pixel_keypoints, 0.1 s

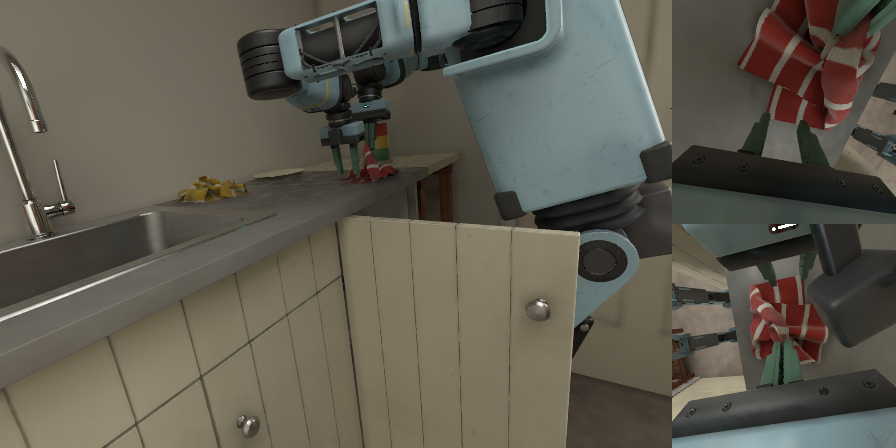R 99 -227 1015, 1 100 4, -88 -1 48, 3. L 33 -148 952, 18 91 37, 86 4 -51, 38. Base. Camera 1064, -12 -96 -26

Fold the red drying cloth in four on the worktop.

R533319500537381498528382502 L505356504522422505503423504 B500500500
